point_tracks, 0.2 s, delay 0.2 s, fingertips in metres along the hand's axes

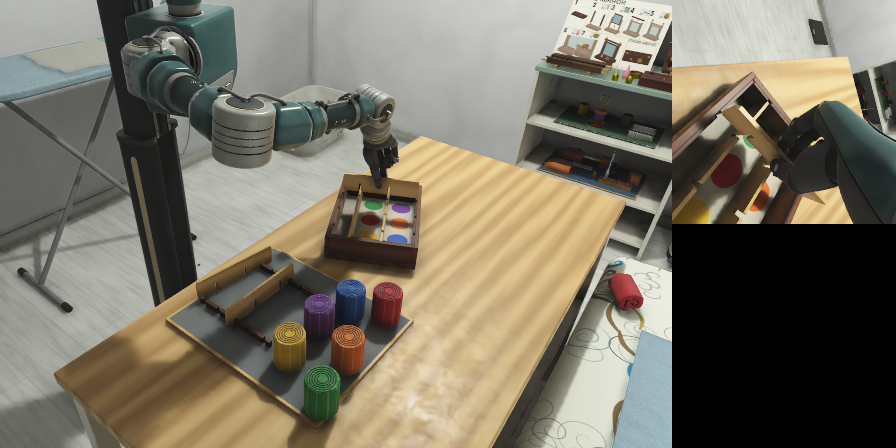R 100 -98 1204, 19 90 38, 6 -40 92, 0, tips 17 40 123, 21 55 122, 3 52 120, -10 40 66, -21 39 59. Base. Camera 689, 4 -83 -56
0: (369.3, 130.8, 1.158)
1: (377.9, 182.4, 1.195)
2: (377.8, 179.6, 1.213)
3 thumb: (0.017, 0.040, 0.123)
4 index: (0.021, 0.055, 0.122)
5 middle: (0.003, 0.052, 0.120)
6 ring: (-0.010, 0.040, 0.066)
7 little: (-0.021, 0.039, 0.059)
base: (0.000, 0.000, 0.000)

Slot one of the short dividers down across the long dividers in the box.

0: (369.3, 133.1, 1.163)
1: (378.0, 184.5, 1.198)
2: (377.7, 181.8, 1.216)
3 thumb: (0.019, 0.060, 0.115)
4 index: (0.020, 0.045, 0.118)
5 middle: (0.004, 0.045, 0.116)
6 ring: (-0.010, 0.040, 0.065)
